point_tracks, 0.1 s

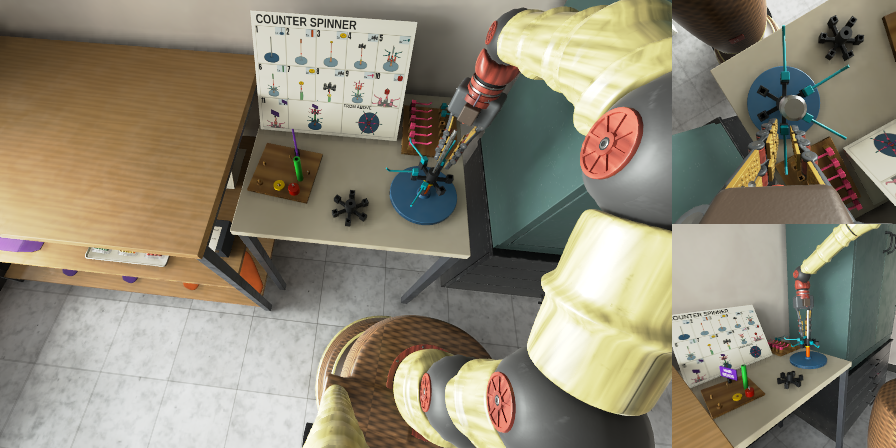R 270 -169 742, -10 52 85, -83 -51 21, 20. Base. Camera 734, 0 -42 -91
0: (468.5, 114.0, 0.640)
1: (452.6, 158.0, 0.737)
2: (438.0, 150.5, 0.746)
base: (0.000, 0.000, 0.000)

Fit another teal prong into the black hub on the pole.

0: (472.9, 102.9, 0.628)
1: (455.8, 149.5, 0.725)
2: (441.2, 141.5, 0.734)
